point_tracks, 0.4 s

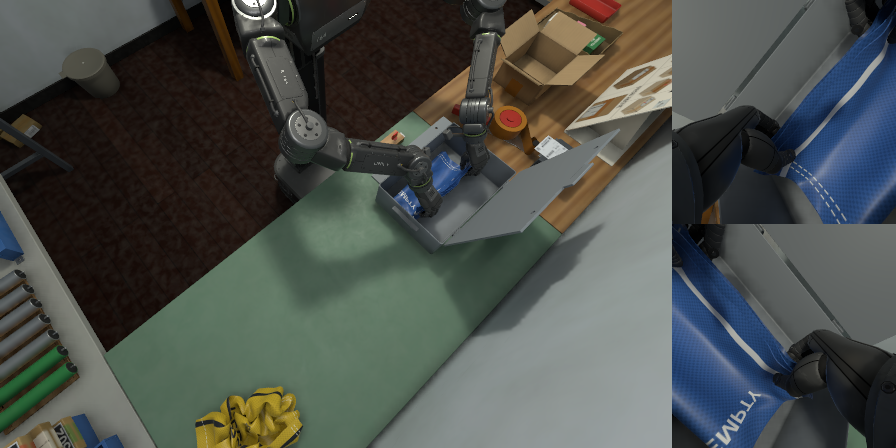R 267 -57 966, -8 28 96, 79 60 -11, 2, tips 14 36 103, 17 50 105, 3 51 105, -11 51 102, -23 48 92. L 406 -174 1008, -5 26 96, -53 -83 20, 2, tips 14 -35 103, 17 -50 104, 4 -50 104, -11 -47 102, -23 -48 92. Base. Camera 951, -1 -35 -94
0: (438.5, 188.9, 0.851)
1: (419.9, 202.0, 0.967)
2: (425.9, 206.4, 0.965)
3: (0.014, 0.036, 0.103)
4: (0.017, 0.050, 0.105)
5: (0.003, 0.051, 0.105)
6: (-0.011, 0.051, 0.102)
7: (-0.023, 0.048, 0.092)
10: (481.9, 149.9, 0.893)
11: (461.0, 165.3, 1.011)
12: (465.3, 170.9, 1.006)
13: (0.014, -0.035, 0.103)
14: (0.017, -0.050, 0.104)
15: (0.004, -0.050, 0.104)
16: (-0.011, -0.047, 0.102)
17: (-0.023, -0.048, 0.092)
base: (0.000, 0.000, 0.000)

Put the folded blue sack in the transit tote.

0: (446.4, 205.5, 0.876)
1: (426.5, 215.4, 0.992)
2: (431.6, 219.3, 0.990)
3: (0.013, 0.042, 0.100)
4: (0.017, 0.045, 0.103)
5: (0.003, 0.050, 0.104)
6: (-0.011, 0.050, 0.102)
10: (487.9, 167.3, 0.917)
11: (466.1, 179.2, 1.035)
12: (469.7, 184.3, 1.032)
13: (0.014, -0.040, 0.100)
14: (0.017, -0.045, 0.103)
15: (0.004, -0.048, 0.104)
16: (-0.011, -0.046, 0.103)
